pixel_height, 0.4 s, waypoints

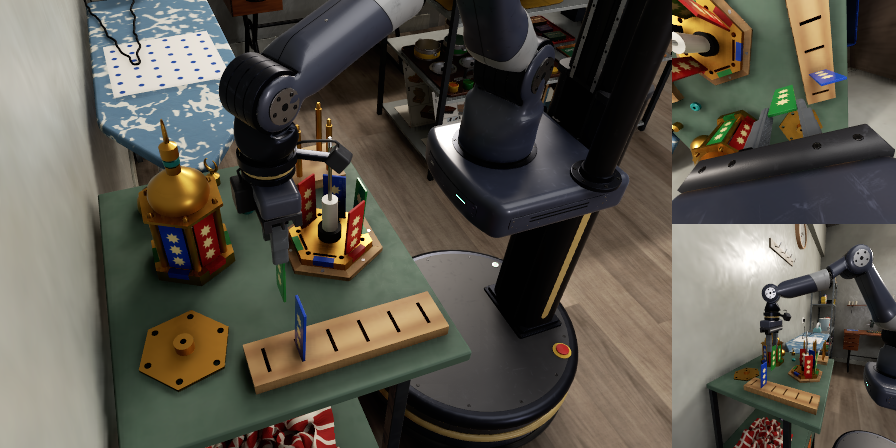R -78 525 524, -1 100 0, 35 0 -94, 37. Base. Camera 683, 0 68 73, 100 0 0

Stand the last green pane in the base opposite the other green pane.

R291187162502501497490 B500500500
